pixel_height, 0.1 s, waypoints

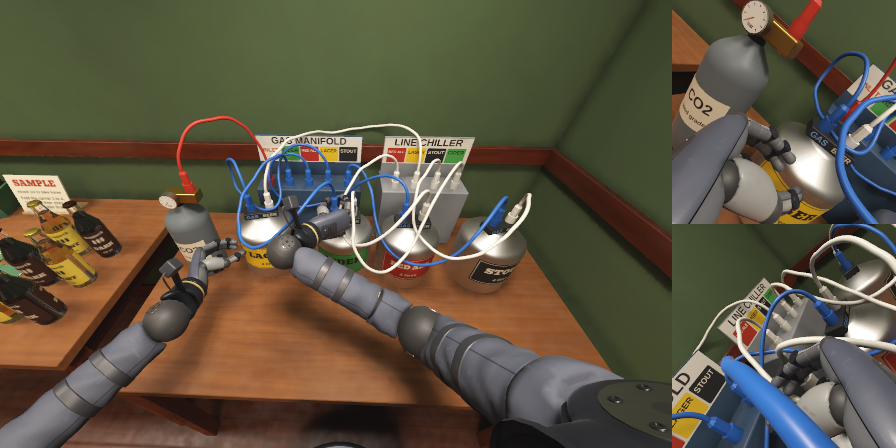R -2 412 540, 0 16 99, 100 0 0, 23, tips 15 28 125, 24 65 126, 7 66 125, -10 41 66, -21 39 59. L -254 483 430, 66 28 70, 73 -1 -68, 23, tips 15 -28 124, 24 -66 125, 6 -66 126, -10 -40 66, -21 -39 60. Base. Camera 683, 0 68 74, 100 0 0

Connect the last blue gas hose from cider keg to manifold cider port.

R334200271500500499490t500505500i500494500m499495500r500500499l500500499 L236248201500500500499t500500500i500499500r500500500l499500500 B500500501
